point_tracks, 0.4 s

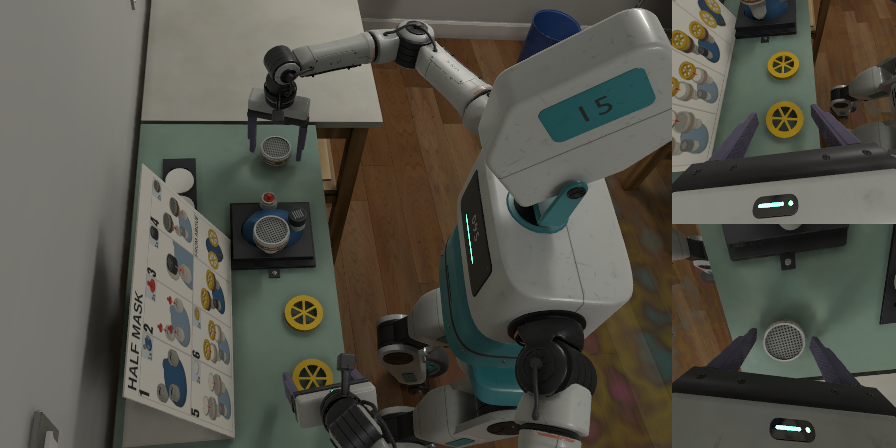R -142 -175 1434, -13 56 82, -98 -19 -2, 99. L -37 280 1122, -25 -8 96, 96 -13 24, 98. Camera 1975, 13 -56 -82
0: (277.6, 113.0, 1.336)
1: (299.8, 154.0, 1.435)
2: (250.3, 144.1, 1.433)
10: (331.1, 396.9, 1.007)
11: (345.7, 367.9, 1.137)
12: (283.9, 379.9, 1.108)

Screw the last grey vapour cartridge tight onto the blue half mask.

0: (278.0, 114.3, 1.339)
1: (293.4, 153.8, 1.438)
2: (256.8, 146.3, 1.435)
